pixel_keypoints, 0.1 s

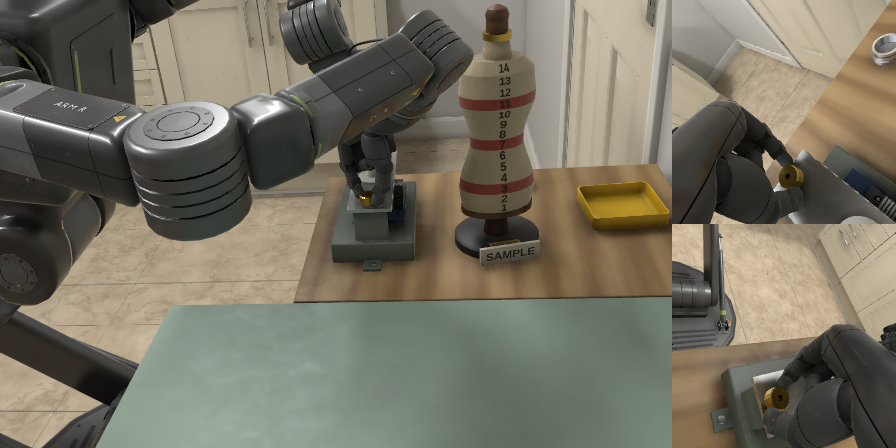R 42 -40 938, 10 87 49, -64 -32 70, 9, tips 15 31 124, 15 65 126, 7 45 62, -10 42 56, -22 42 51. L 61 -118 1073, 11 87 48, -51 46 -73, 10, tips 13 -29 124, 16 -63 126, 7 -45 63, -10 -42 56, -22 -42 51. Base. Camera 518, -10 -87 -48

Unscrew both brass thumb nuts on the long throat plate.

R525321500539459498523446502t500497500i500501500m500500500r500499501l501499500 L534262498533387498546374500t500501500i500499500m500500500r500501500l500500500 B500500500
